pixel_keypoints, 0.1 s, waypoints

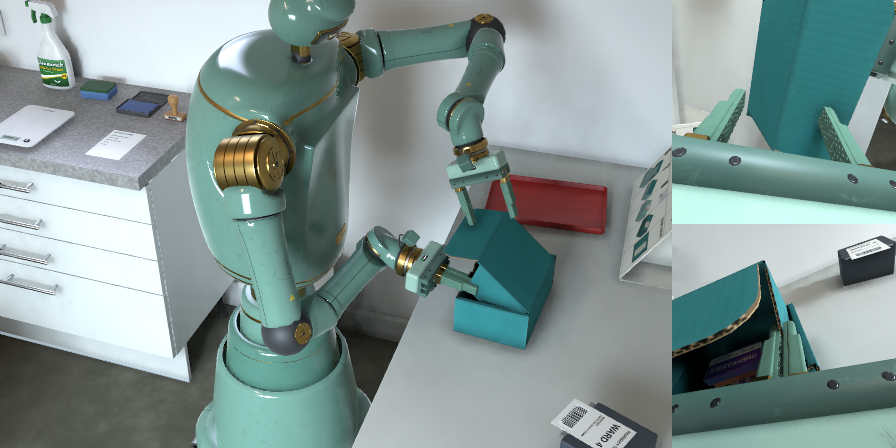R 267 121 1699, 86 34 -37, -51 58 -64, 2. L 309 -18 1734, 33 92 21, -80 16 57, 80. Base. Camera 1153, -2 -83 -55

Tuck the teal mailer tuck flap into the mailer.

R580558500639581504631602496 L636417504631507503677495503 B500500500
